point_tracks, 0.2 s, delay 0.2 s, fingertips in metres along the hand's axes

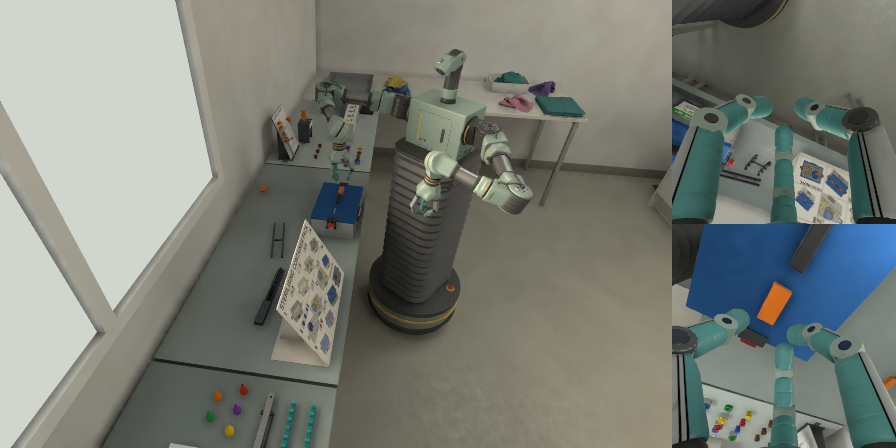R 11 -220 1813, -2 78 63, -98 -12 13, 28, tips 0 -43 147, 10 6 147, -10 6 147. L 336 -50 1521, -8 69 72, 72 54 -43, 24, tips 0 20 147, 18 -10 147, -18 -10 147. Base. Camera 1143, 2 -78 -63
0: (337.9, 152.9, 1.737)
1: (342.5, 176.3, 1.810)
2: (332.4, 175.3, 1.816)
3 thumb: (0.000, -0.043, 0.147)
4 index: (0.010, 0.006, 0.147)
5 middle: (-0.010, 0.006, 0.147)
10: (428.7, 186.9, 1.435)
11: (425.4, 213.1, 1.512)
12: (416.2, 207.2, 1.531)
13 thumb: (0.000, 0.020, 0.147)
14 index: (0.018, -0.010, 0.147)
15 middle: (-0.018, -0.010, 0.147)
base: (0.000, 0.000, 0.000)

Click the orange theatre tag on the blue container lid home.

0: (337.8, 155.8, 1.746)
1: (342.4, 179.0, 1.819)
2: (332.3, 177.9, 1.825)
4 index: (0.011, 0.006, 0.147)
10: (428.7, 186.9, 1.435)
11: (425.4, 213.1, 1.512)
12: (416.2, 207.3, 1.531)
13 thumb: (0.000, 0.019, 0.147)
14 index: (0.017, -0.011, 0.147)
